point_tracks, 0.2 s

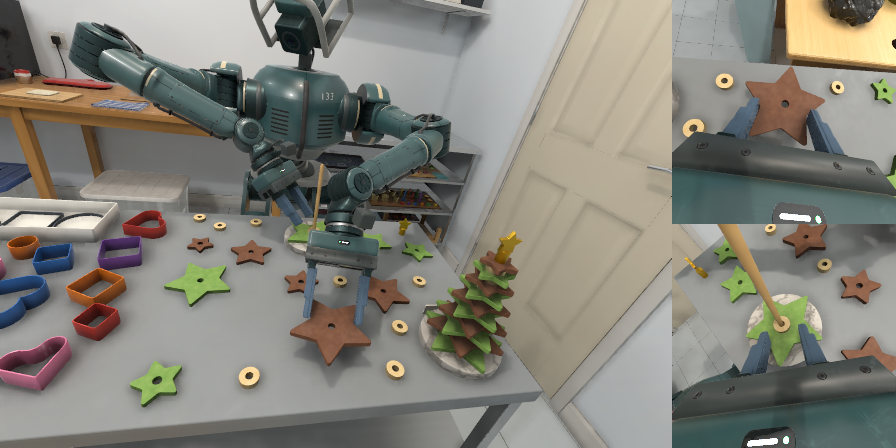R -77 -19 702, 54 83 16, -39 41 -82, 40. L -4 136 471, -14 95 -27, -99 -15 -4, 68. Base. Camera 1205, 15 -85 -50
0: (270.8, 169.5, 0.683)
1: (307.1, 209.6, 0.727)
2: (294.4, 219.8, 0.677)
10: (342.5, 236.4, 0.503)
11: (303.8, 308.2, 0.469)
12: (360.5, 316.3, 0.473)
base: (0.000, 0.000, 0.000)

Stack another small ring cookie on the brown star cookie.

0: (249.1, 160.2, 0.668)
1: (288.1, 200.1, 0.719)
2: (276.2, 210.5, 0.669)
10: (345.3, 207.8, 0.511)
11: (306.3, 275.5, 0.479)
12: (360.7, 284.7, 0.480)
